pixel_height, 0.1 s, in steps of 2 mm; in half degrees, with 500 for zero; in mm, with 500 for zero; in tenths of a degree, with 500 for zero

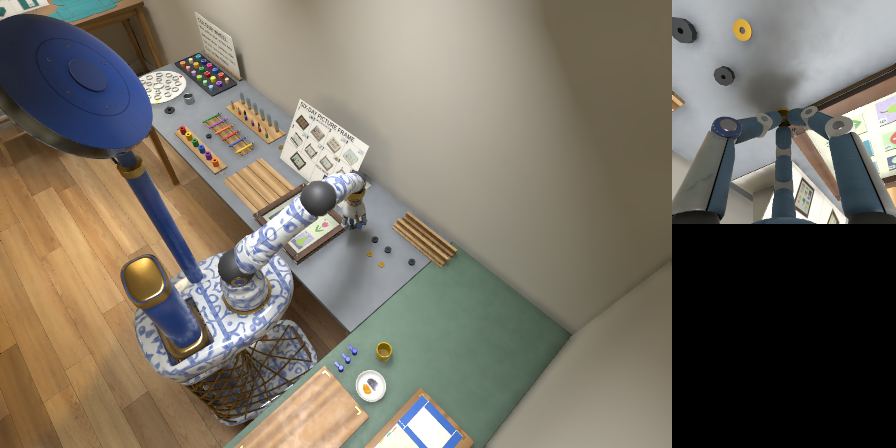R 67 1271 925, -1 100 0, -94 -1 33, 9, tips 0 -12 145, 12 6 146, -11 6 146. Base. Camera 2186, 0 81 59, 100 0 0

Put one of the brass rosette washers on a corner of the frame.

R346216460500500500491t500512493i481491488m517490489
